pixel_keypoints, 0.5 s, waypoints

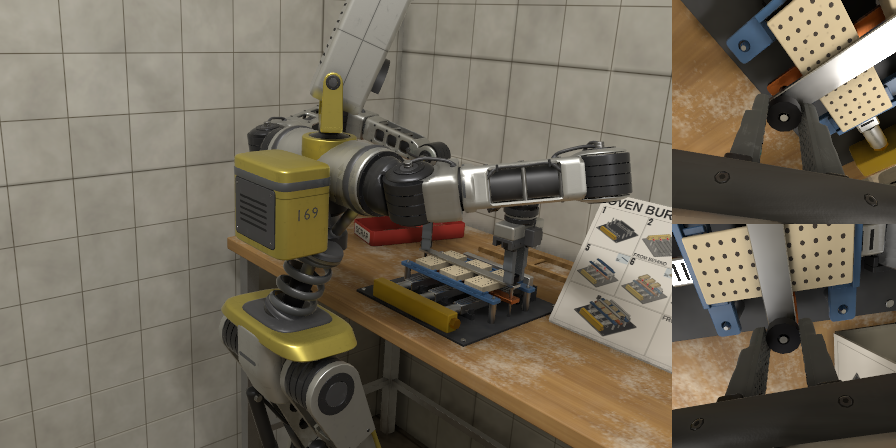R 372 109 1420, -3 96 29, 75 -17 64, 26. L 215 44 1615, -4 95 30, -21 28 -94, 27. Base. Camera 602, 3 -96 -29

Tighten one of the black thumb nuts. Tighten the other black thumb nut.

R681494500671576507679575492 L593453500587527508591524492 B500500500
